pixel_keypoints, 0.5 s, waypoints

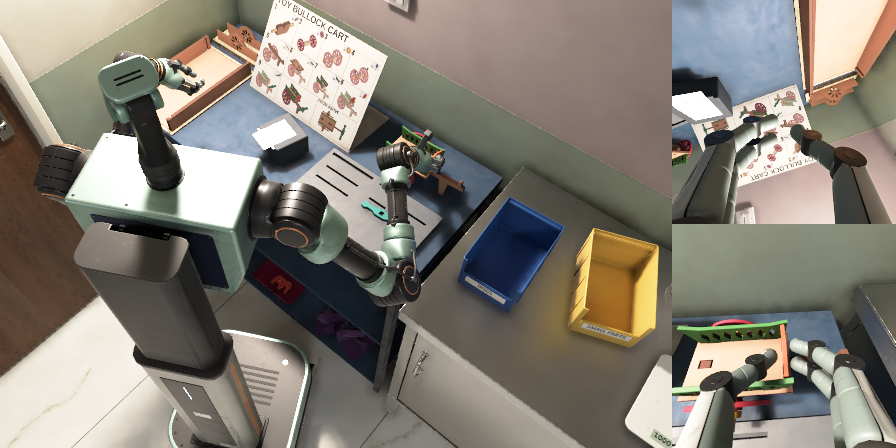R 267 -183 1600, 53 -10 85, 74 54 -40, 13, tips 0 -16 145, 12 15 146, -12 15 146. L -404 -416 1637, 44 -10 89, -53 -83 17, 13, tips 0 16 146, 12 -14 147, -12 -15 147. Base. Camera 1367, 0 -56 -83

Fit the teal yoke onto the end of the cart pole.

R570407468574404478594413472t500487500i500513500m500513500 L330274500355274500363291499t500500500i500500500m500500500 B500500500
